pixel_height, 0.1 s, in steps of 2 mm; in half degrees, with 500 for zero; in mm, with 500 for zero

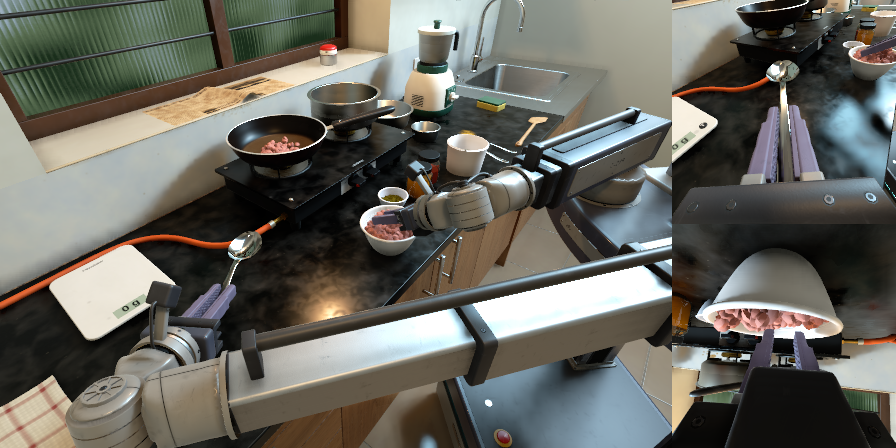R 87 462 639, -47 56 68, -82 0 -57, 24. L -185 407 381, 10 33 94, 99 0 -10, 12. Camera 1360, -2 60 80, 100 3 0

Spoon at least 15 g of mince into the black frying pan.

R384212453505502502500 L222291477500500500488
